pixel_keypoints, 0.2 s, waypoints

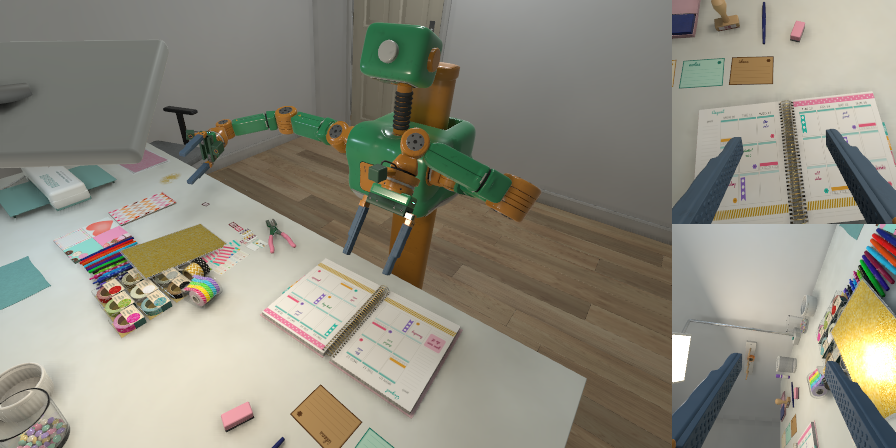R -410 -158 997, -23 64 -73, -5 74 67, 80. L 60 65 683, -37 92 11, -78 -37 50, 80. Camera 1375, 0 -82 -58

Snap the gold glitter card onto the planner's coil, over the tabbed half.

R375399520 L554486531510554529551587531
